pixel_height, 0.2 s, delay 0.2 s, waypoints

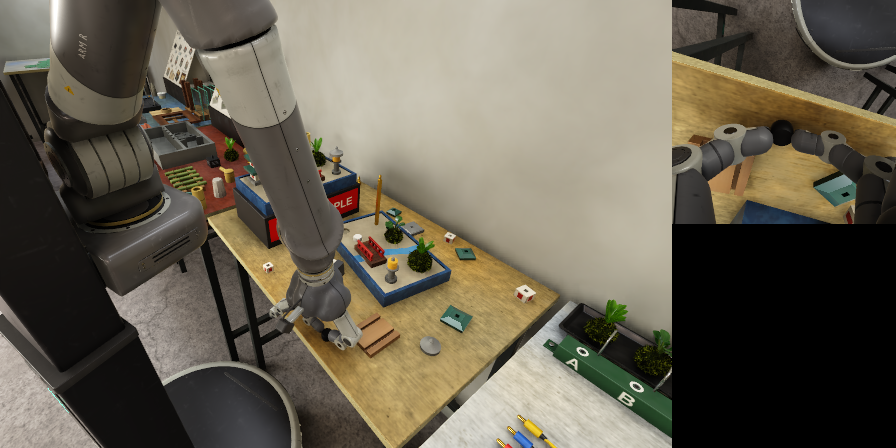R -19 567 444, 7 99 9, -78 0 62, 16, tips 0 -22 158, 30 118 163, 0 17 160, -30 115 164. Base. Camera 581, 0 56 83, 100 0 0

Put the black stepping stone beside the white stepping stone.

R325329021499500500485t500503498i500496503m500496498r500497503 B500500499
